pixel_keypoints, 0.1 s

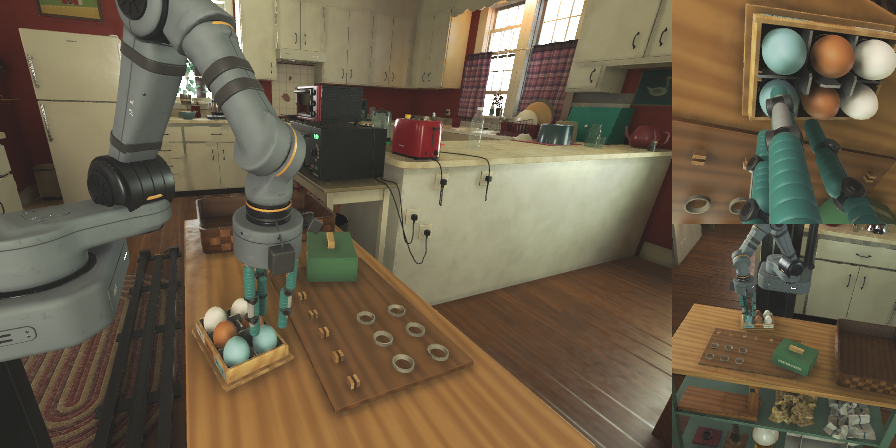R -119 162 568, -11 88 47, -99 -12 -1, 39. Base. Camera 434, 4 -94 -35

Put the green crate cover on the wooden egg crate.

R442524565458611557423605555 B500500500
